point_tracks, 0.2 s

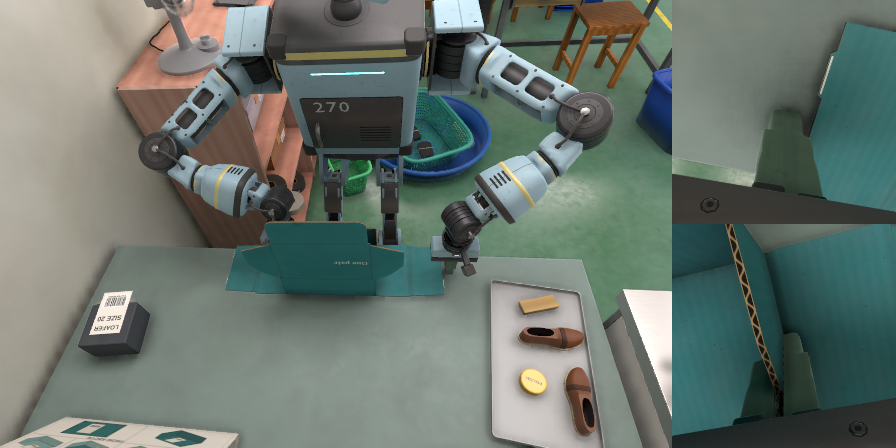R -130 122 1088, 7 83 55, -99 0 13, 3. L 302 121 1046, 10 61 79, -99 -1 13, 0. Base. Camera 1280, -9 -61 -79
0: (281.7, 231.6, 1.022)
1: (292.1, 267.0, 1.087)
2: (284.1, 266.9, 1.090)
10: (454.6, 242.6, 0.952)
11: (444.2, 268.1, 1.047)
12: (451.9, 268.3, 1.045)
base: (0.000, 0.000, 0.000)

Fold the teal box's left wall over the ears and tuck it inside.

0: (281.6, 233.6, 1.029)
1: (291.7, 269.0, 1.093)
2: (284.5, 268.9, 1.095)
10: (454.6, 243.1, 0.953)
11: (444.3, 268.5, 1.049)
12: (452.0, 268.7, 1.046)
